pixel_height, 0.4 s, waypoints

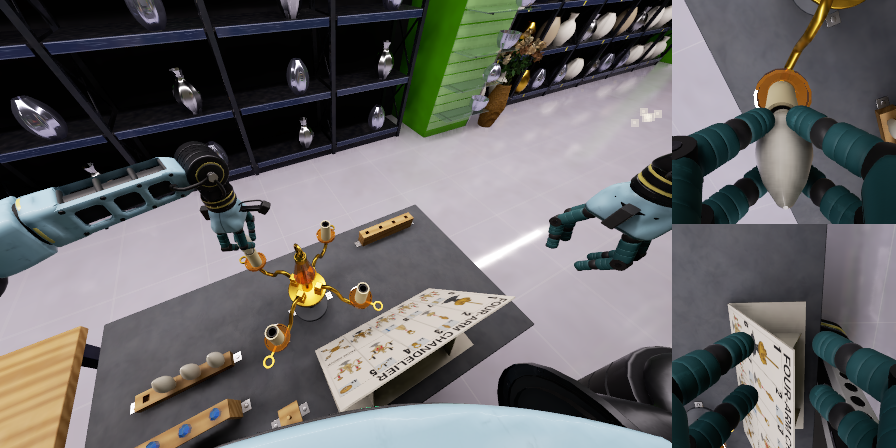R 423 337 223, 0 100 0, 44 0 -90, 33, tips 18 -25 131, 19 24 131, -19 24 131, -19 -24 131. L -227 456 324, 1 100 -1, 7 -1 -100, 6, tips 20 9 129, 19 -13 130, -19 -10 130, -19 12 130. Base. Head -10 50. Camera 736, 0 77 64, 100 0 0

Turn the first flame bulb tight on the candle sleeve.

R574248400500500500501t500500500i500501500m500500500r500501500 L243241280500504500494t498492497i500517492m500516492r500482492 B500500500
